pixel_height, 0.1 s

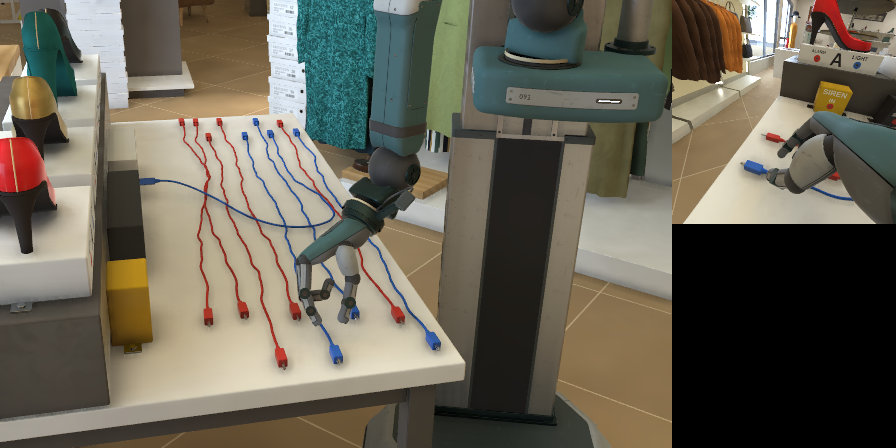R 2 584 994, 9 84 -54, -99 0 -16, 11, tips 15 28 124, 15 65 126, 6 43 74. Base. Camera 628, 1 41 91, 100 -2 0

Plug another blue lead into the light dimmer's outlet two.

R329316043500499500499t500500500i500500500m500500500 B500500500
